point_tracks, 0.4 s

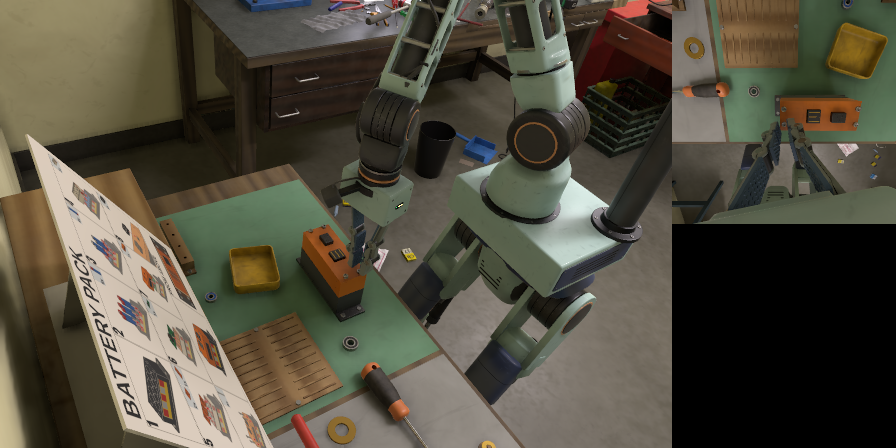R 44 61 941, -11 74 66, -71 -52 47, 14. Base. Camera 795, 11 -74 -67
0: (371.2, 205.0, 0.862)
1: (367.8, 263.9, 0.933)
2: (353.3, 253.0, 0.949)
base: (0.000, 0.000, 0.000)

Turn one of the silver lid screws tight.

0: (371.1, 208.6, 0.864)
1: (369.1, 265.8, 0.938)
2: (352.5, 256.7, 0.950)
